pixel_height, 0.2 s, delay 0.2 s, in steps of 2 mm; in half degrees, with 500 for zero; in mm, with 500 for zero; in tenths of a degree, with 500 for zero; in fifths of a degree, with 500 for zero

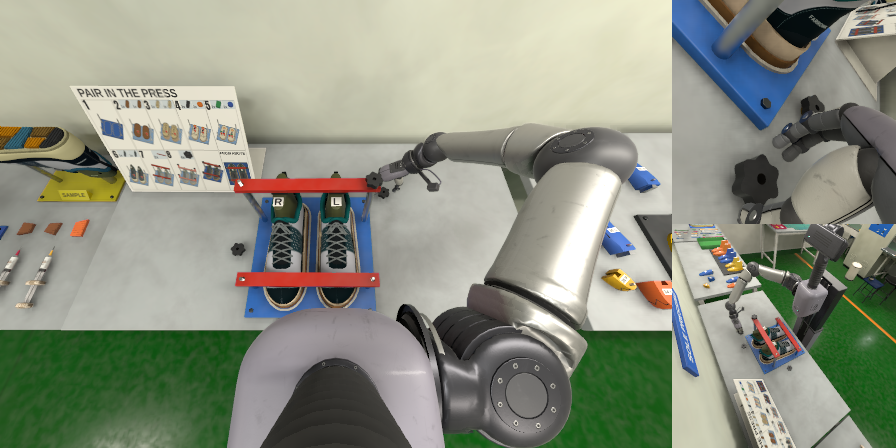R 155 605 390, 0 100 0, -100 0 3, 48, tips 13 9 104, 20 71 106, 5 70 106, -9 34 56. Base. Head 0 66. Camera 1441, 0 91 41, 100 0 0

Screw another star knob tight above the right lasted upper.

R383191409500500500486t500507500i500492500m500491500r500500500 B500500500 E500500
